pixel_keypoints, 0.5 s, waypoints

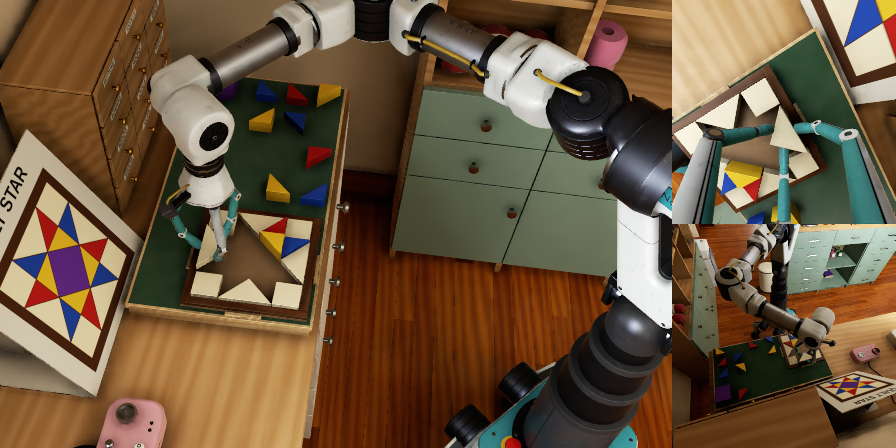R -208 35 1348, -6 61 79, -40 -74 55, 33, tips 0 -23 199, 21 11 199, -19 11 199. Base. Camera 1165, 6 -61 -79

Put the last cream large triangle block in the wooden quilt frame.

R372469507380548510373523503t500506499i490495497m509496498 B500500500
